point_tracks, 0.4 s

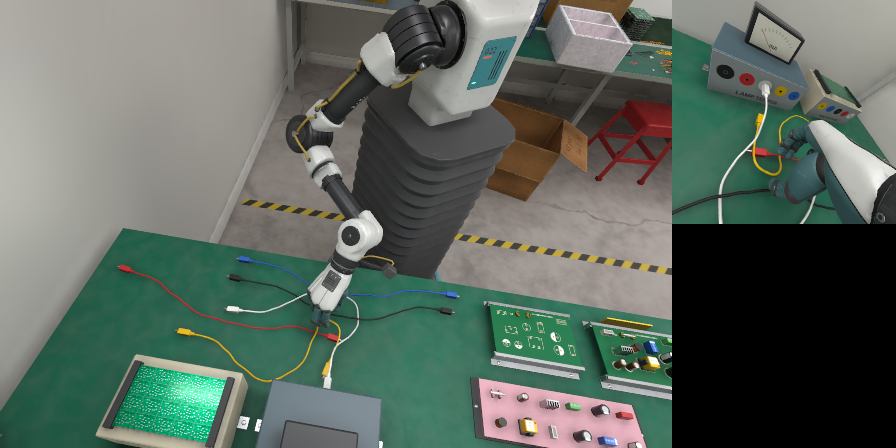R -15 223 861, -6 68 73, -61 56 -57, 34, tips 15 20 125, 23 68 126, 6 70 126, -10 41 66, -21 39 59. Base. Camera 870, 8 -62 -78
0: (331.5, 287.2, 0.773)
1: (335.7, 306.4, 0.876)
2: (322.2, 321.9, 0.846)
3: (0.015, 0.020, 0.125)
4: (0.023, 0.068, 0.126)
5: (0.006, 0.070, 0.126)
6: (-0.010, 0.041, 0.066)
7: (-0.021, 0.039, 0.059)
base: (0.000, 0.000, 0.000)

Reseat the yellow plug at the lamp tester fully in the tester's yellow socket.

0: (332.5, 289.2, 0.778)
1: (333.8, 312.2, 0.872)
2: (327.9, 319.4, 0.858)
3: (0.016, 0.036, 0.122)
4: (0.023, 0.058, 0.124)
5: (0.006, 0.059, 0.123)
6: (-0.010, 0.041, 0.065)
7: (-0.021, 0.040, 0.059)
